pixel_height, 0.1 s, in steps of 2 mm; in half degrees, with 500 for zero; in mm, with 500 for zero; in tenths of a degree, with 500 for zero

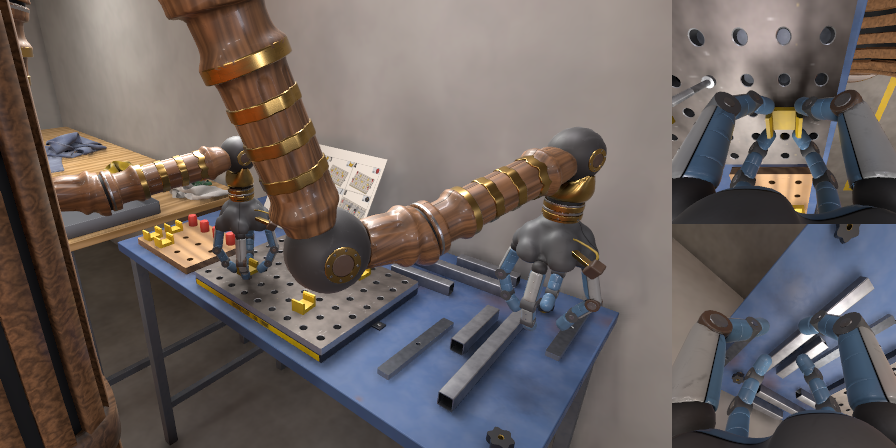R 363 449 665, 0 100 0, -74 0 67, 59, tips 0 -40 179, 39 0 179, 0 40 179, -40 0 179. L -214 536 979, 1 100 0, 4 0 -100, 45, tips 0 33 178, 32 1 178, -1 -32 178, -32 -1 178. Base. Camera 1454, 0 39 92, 100 -1 0

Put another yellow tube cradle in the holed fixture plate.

R538310502500500500501t500500500i500500500m500500500r500500500 L247268455500500500485t500493497i491493496m507509496r509507496 B500500500
